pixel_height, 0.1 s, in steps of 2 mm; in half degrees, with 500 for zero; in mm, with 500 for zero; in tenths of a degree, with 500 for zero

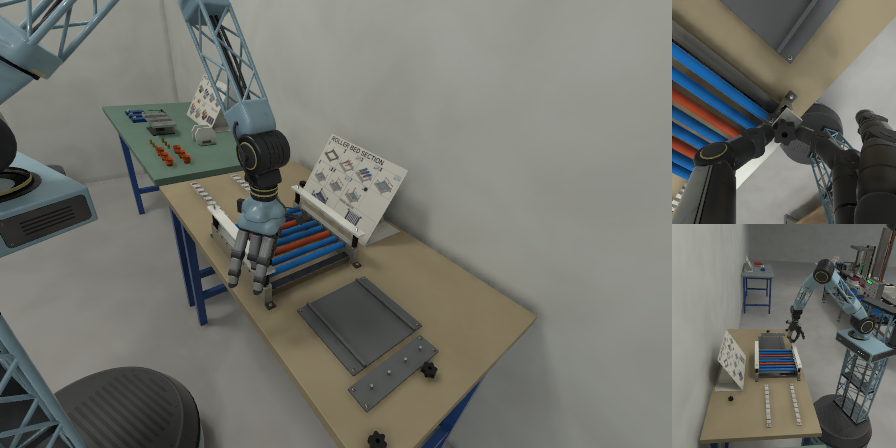R -125 520 636, 0 100 0, -25 0 -97, 25, tips 0 -25 175, 30 101 174, 0 24 178, -30 101 174. Base. Camera 1519, 6 53 84, 99 -10 0

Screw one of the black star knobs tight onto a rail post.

R264257499500502500485t500523491i500496502m500465485r500497502 B500500500
